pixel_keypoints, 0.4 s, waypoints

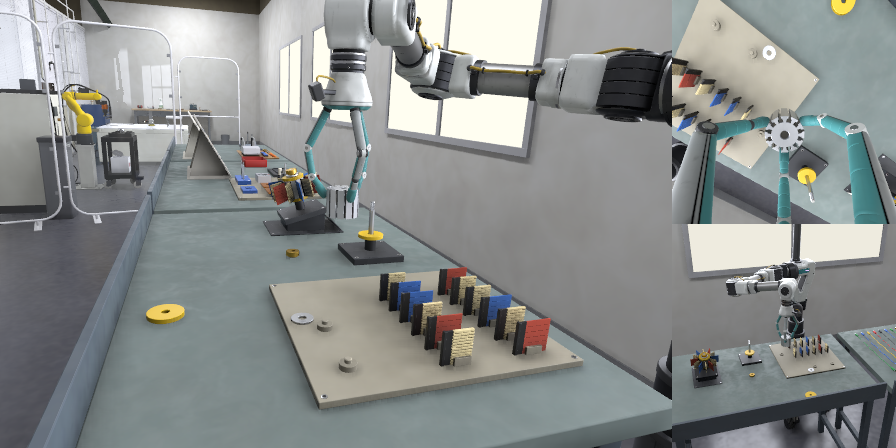R 13 -56 809, -4 97 26, -39 -25 89, 51, tips 0 -31 198, 28 17 199, -28 17 199. Base. Camera 1179, 4 -97 -25

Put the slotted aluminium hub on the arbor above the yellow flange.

R509348499513456507500446492t500519496i474485491m526485491 B500503375
